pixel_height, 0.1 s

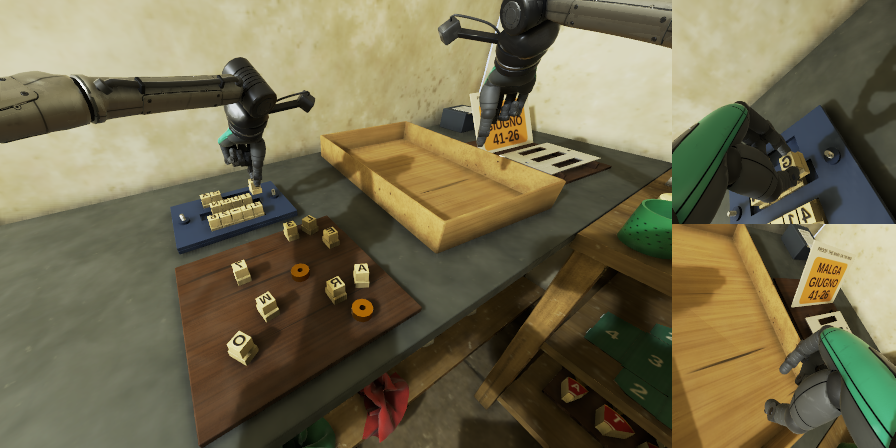R 286 166 518, 2 100 -1, 44 0 90, 20, tips 16 22 124, 15 71 126, 7 43 74, -10 41 66, -22 39 60. L -184 252 524, -8 100 1, 52 5 -85, 6, tips 15 -33 124, 15 -62 125, 7 -45 63, -10 -43 56, -22 -42 51. Base. Head 3 14. Camera 328, -1 59 81, 100 2 0

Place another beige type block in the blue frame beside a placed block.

R482134162500500500501t500499500i500500500m500500500r500500500l500500500 L255183060500500501494t502481494i503520493m500501500r500501500l501501500 B500500500
